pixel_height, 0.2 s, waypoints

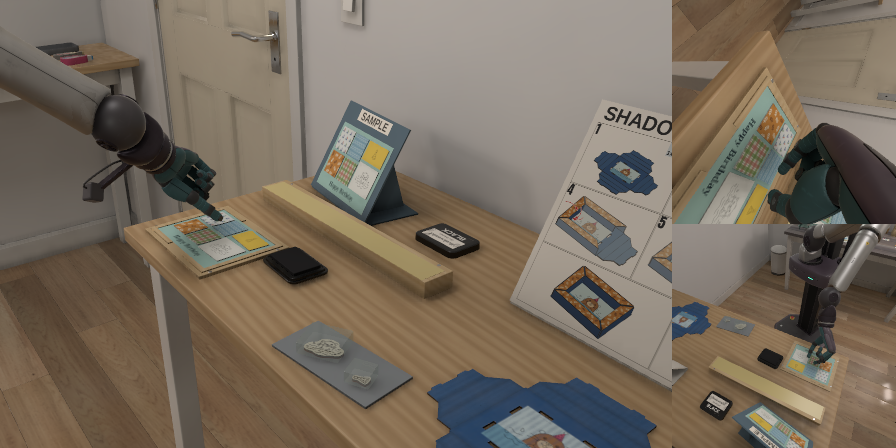R -209 483 1073, 70 71 2, -29 26 92, 10, tips 15 30 124, 15 65 125, 6 44 74, -10 40 66, -21 39 59. Base. Camera 533, -1 43 90, 100 2 0

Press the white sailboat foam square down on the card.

R210214034503495494500t500500500i500500499m500500500r500500499l500500500 B500500500
